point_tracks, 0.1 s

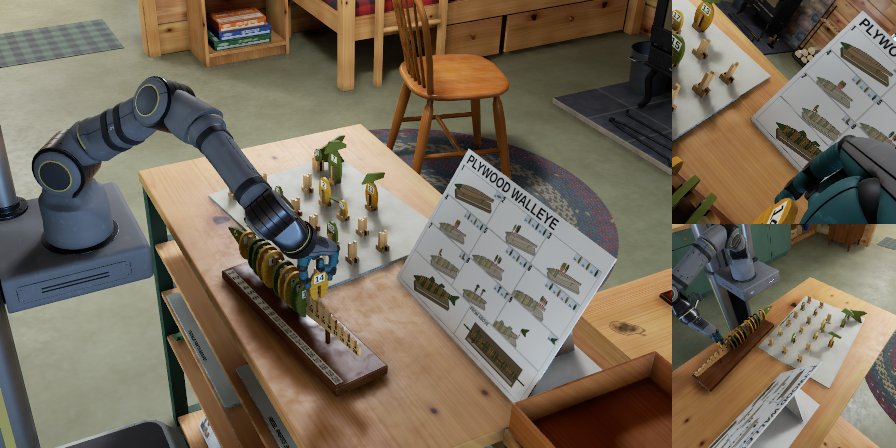R -31 97 1560, -5 79 61, 84 -30 46, 20, tips 12 17 104, 12 61 105, 5 38 53. Base. Camera 1059, 0 -85 -53
0: (320.2, 224.0, 1.487)
1: (307.9, 281.7, 1.551)
2: (327.1, 274.3, 1.569)
3: (0.012, 0.017, 0.104)
4: (0.012, 0.061, 0.105)
5: (0.005, 0.038, 0.053)
base: (0.000, 0.000, 0.000)

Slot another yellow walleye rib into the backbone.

0: (320.7, 227.5, 1.492)
1: (312.0, 283.4, 1.559)
2: (324.1, 278.8, 1.570)
3: (0.014, 0.036, 0.099)
4: (0.015, 0.042, 0.100)
